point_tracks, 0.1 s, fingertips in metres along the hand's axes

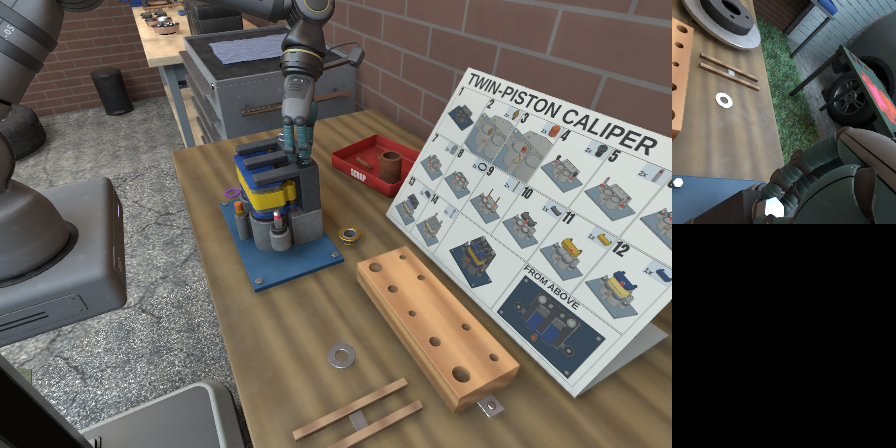R -51 -111 600, 3 79 62, -28 60 -75, 10, tips 13 27 104, 20 49 105, 4 50 106. Base. Camera 457, -3 -79 -62
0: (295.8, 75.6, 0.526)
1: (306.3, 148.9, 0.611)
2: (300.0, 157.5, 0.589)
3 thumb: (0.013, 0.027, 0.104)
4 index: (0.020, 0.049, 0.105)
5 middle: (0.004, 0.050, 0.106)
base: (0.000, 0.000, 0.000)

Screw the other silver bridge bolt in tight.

0: (295.9, 75.6, 0.527)
1: (306.8, 150.8, 0.607)
2: (298.3, 155.6, 0.595)
3 thumb: (0.014, 0.043, 0.098)
4 index: (0.019, 0.041, 0.102)
5 middle: (0.004, 0.040, 0.102)
